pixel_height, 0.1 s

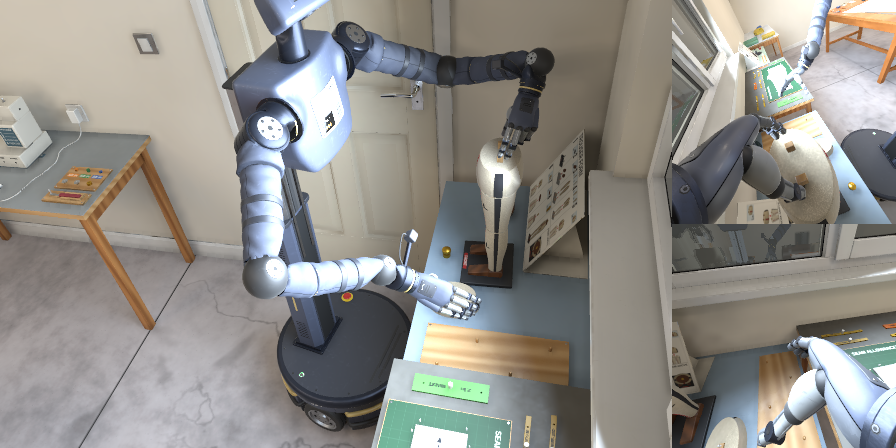R 121 1184 985, 43 76 48, 75 0 -66, 96, tips 15 -23 117, 21 117 118, 4 117 119, -13 117 115, -28 114 95. L 308 993 1318, -31 95 7, 23 1 97, 84, tips 15 3 124, 24 -96 125, 6 -96 125, -10 -40 65, -22 -39 57. Base. Camera 1477, -10 68 73, 99 15 0

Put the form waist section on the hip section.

R452290293500500500500t500500500i500500500m500500500r500499500l500500500 L500137514500500497512t500509499i500491500m500490500r500500501l500500501
